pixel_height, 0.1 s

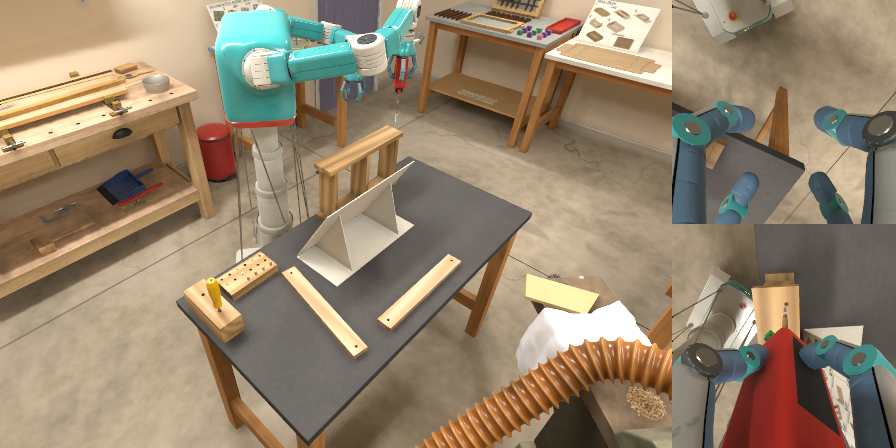R 233 571 1482, -1 100 1, -5 1 -100, 35, tips 0 -22 123, 23 0 122, 0 26 122, -26 0 123. L 77 752 1718, 0 100 -1, -50 1 86, 56, tips 0 35 123, 34 0 123, 0 -35 123, -35 0 123. Base. Camera 1033, 0 65 76, 100 -1 0

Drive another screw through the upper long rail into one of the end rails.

R400075461500500500485t500534477i458500463m500455463r545500463 L352095280500500500501t500500499i500500500m500500500r500500500 B500500500
